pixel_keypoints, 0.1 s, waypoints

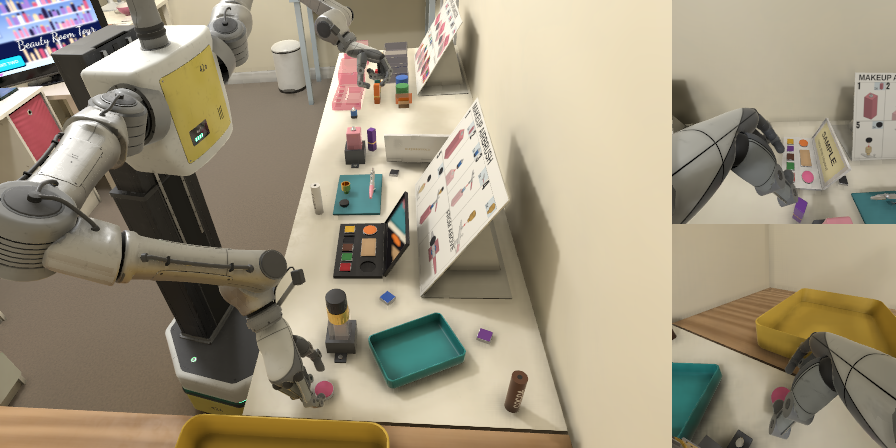R -24 288 826, 59 61 53, 3 64 -77, 27, tips 15 21 122, 16 81 123, 7 47 80, -11 43 71. L 120 -420 1394, 15 99 8, -99 15 -3, 16, tips 16 -28 122, 18 -73 123, 7 -47 80, -11 -44 71. Base. Camera 778, -10 -76 -64

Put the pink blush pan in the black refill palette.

R444692504487718506487757501t500500500i500500500m500500499r500500499 L532235500531295501545293501t500502500i500501500m500500500r500500499 B500500500
